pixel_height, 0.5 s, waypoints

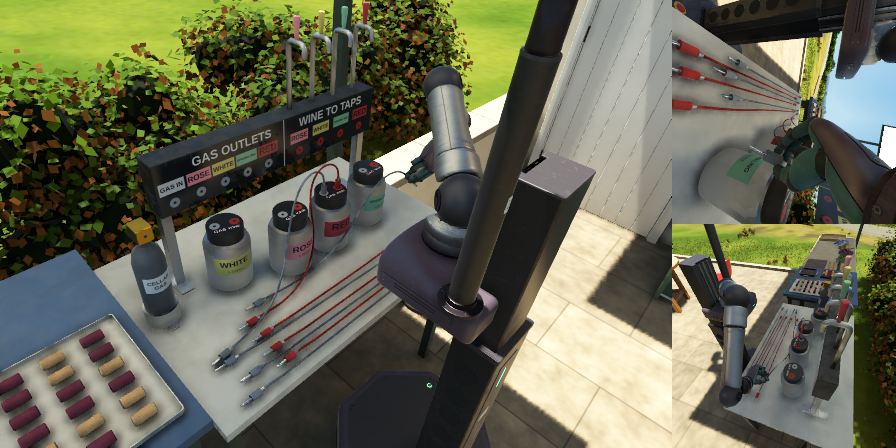R 286 793 1272, -72 69 12, -9 8 -99, 9, tips 14 33 124, 25 58 125, 7 56 125, -11 43 56, -22 42 51. Base. Camera 993, 3 62 78, 100 -5 0

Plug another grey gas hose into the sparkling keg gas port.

R393161259504525542491t504527489i497486494m498487493r500500500l500500500 B500500500
